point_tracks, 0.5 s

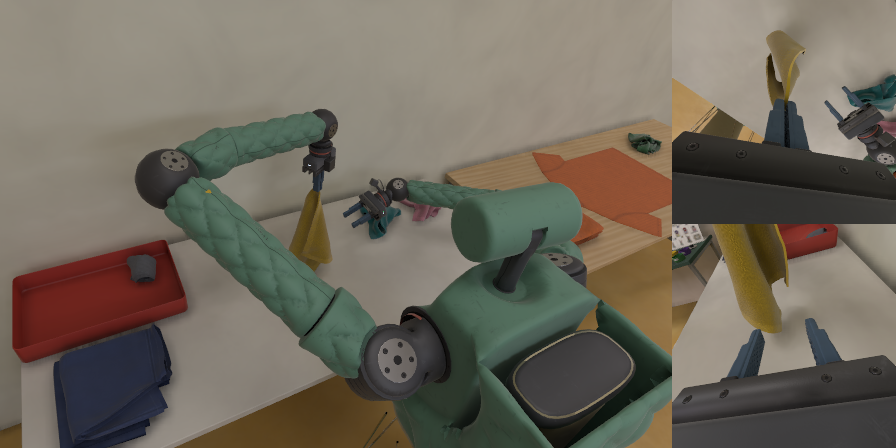R 53 -18 1596, -84 52 -15, -48 -60 64, 52. L -56 -114 1353, -8 76 64, 51 -52 68, 2. Base. Camera 1990, 9 -76 -65
0: (377.2, 201.0, 1.614)
1: (354.8, 224.1, 1.573)
2: (344.8, 212.4, 1.619)
10: (319.1, 151.7, 1.276)
11: (318.7, 183.9, 1.360)
12: (314.8, 187.3, 1.345)
base: (0.000, 0.000, 0.000)

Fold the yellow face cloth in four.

0: (377.1, 201.0, 1.614)
1: (354.8, 224.1, 1.573)
2: (344.8, 212.4, 1.619)
10: (319.1, 151.7, 1.276)
11: (318.6, 184.0, 1.360)
12: (314.8, 187.2, 1.345)
